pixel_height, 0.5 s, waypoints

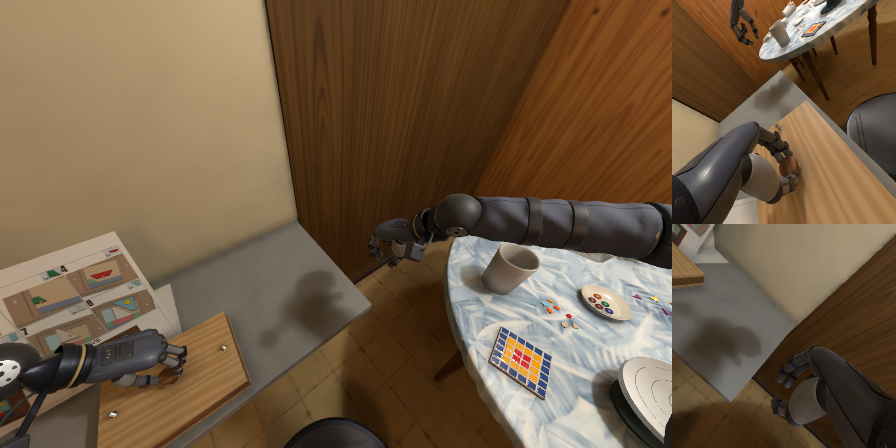R 121 442 351, 0 100 0, -72 0 70, 21, tips 15 29 124, 24 64 125, 6 64 125, -10 40 66, -22 39 60. L -348 536 128, 2 100 0, -83 2 -56, 23, tips 15 -27 124, 24 -65 126, 6 -65 125, -10 -43 56, -22 -42 51. Base. Camera 616, 0 68 73, 100 0 0

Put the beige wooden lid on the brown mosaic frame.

R384258174500498500501t500500500i500500500m500501500r500500499l500500500 L165373079500500500510t500505500i500494500m500495500r500500500l501501501 B500500500
